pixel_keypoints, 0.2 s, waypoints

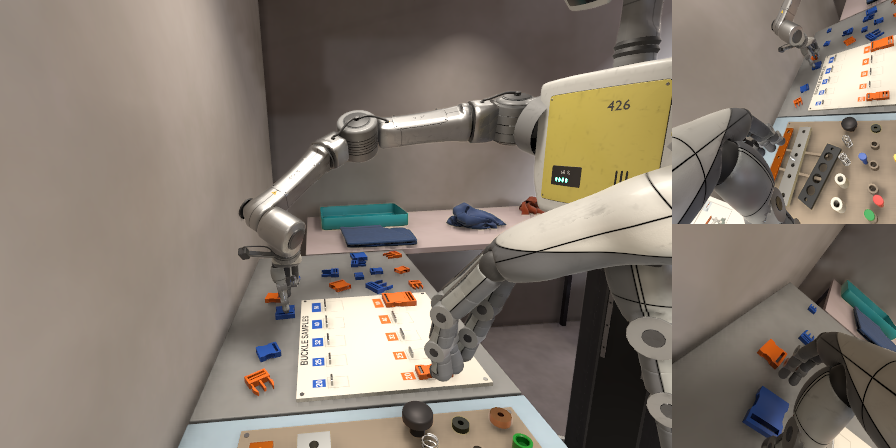R -130 189 872, 5 97 24, -13 -23 97, 71, tips 12 8 134, 25 94 136, 7 94 136, -11 44 71. L 140 103 225, 4 97 24, 74 13 -66, 104, tips 9 10 133, 25 -112 135, 6 -113 135, -11 -113 131. Base. Camera 1224, -4 -97 -23

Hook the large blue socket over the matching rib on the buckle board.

R445544500447623504448601496t500500500i500500500m500500500r500500499 L736464501 B500500500
